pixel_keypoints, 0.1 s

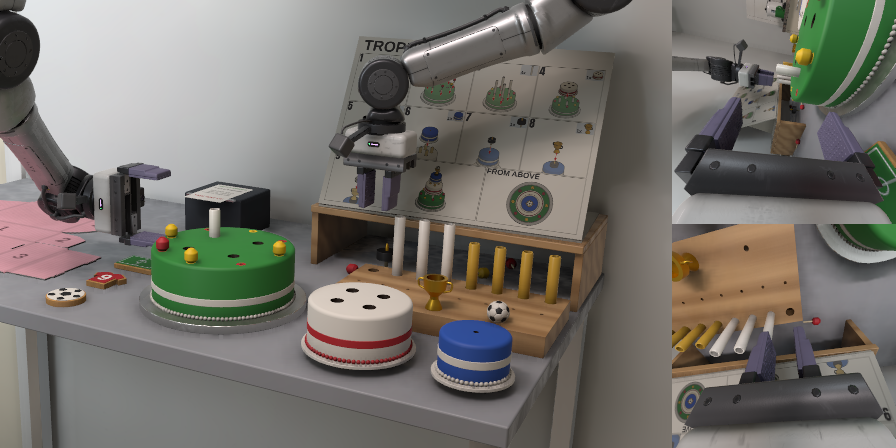R 63 -37 1344, -4 96 27, -90 -14 41, 26. L -274 -25 1393, 92 14 -37, -4 96 26, 94. Base. Camera 465, 4 -96 -26

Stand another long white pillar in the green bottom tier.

R565345503575467502547461502 L259460500 B500500500
